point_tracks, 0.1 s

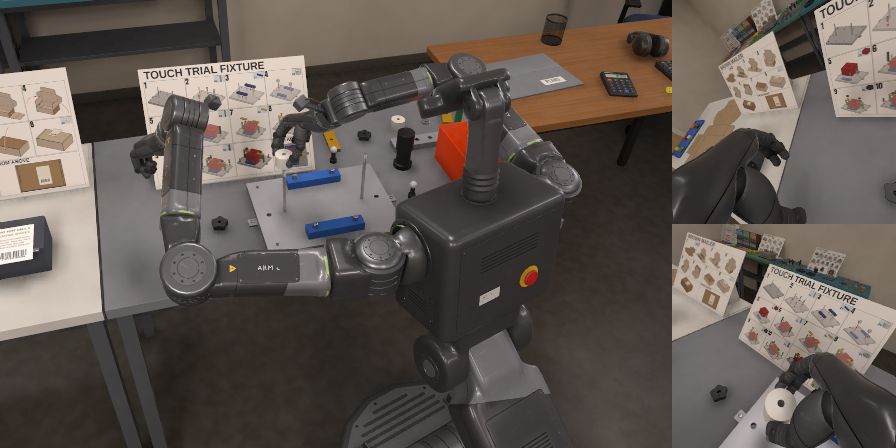R -119 -156 1510, -39 81 43, -53 -58 61, 34, tips 15 20 125, 24 69 125, 7 70 125, -11 43 56, -22 42 51. L -368 -101 1398, -4 75 67, 86 36 -36, 61, tips 15 -9 125, 24 -85 125, 6 -84 126, -10 -41 66, -22 -40 59. Base. Camera 1084, 4 -74 -67
0: (302.6, 108.6, 1.459)
1: (289.0, 161.1, 1.494)
2: (277.5, 148.9, 1.527)
3: (0.015, 0.020, 0.125)
4: (0.024, 0.069, 0.125)
5: (0.007, 0.070, 0.125)
6: (-0.011, 0.043, 0.056)
7: (-0.022, 0.042, 0.051)
10: (153.4, 128.2, 1.319)
11: (176.4, 182.2, 1.384)
12: (147.5, 169.4, 1.413)
13: (0.015, -0.009, 0.125)
14: (0.024, -0.085, 0.125)
15: (0.006, -0.084, 0.126)
16: (-0.010, -0.041, 0.066)
17: (-0.022, -0.040, 0.059)
base: (0.000, 0.000, 0.000)

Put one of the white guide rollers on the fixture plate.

0: (302.8, 110.9, 1.463)
1: (287.7, 161.5, 1.502)
2: (279.3, 152.6, 1.526)
3: (0.016, 0.036, 0.122)
4: (0.023, 0.060, 0.124)
5: (0.006, 0.062, 0.123)
6: (-0.011, 0.044, 0.055)
7: (-0.021, 0.041, 0.051)
10: (153.4, 128.2, 1.319)
11: (176.3, 182.1, 1.384)
12: (147.5, 169.4, 1.413)
13: (0.015, -0.008, 0.125)
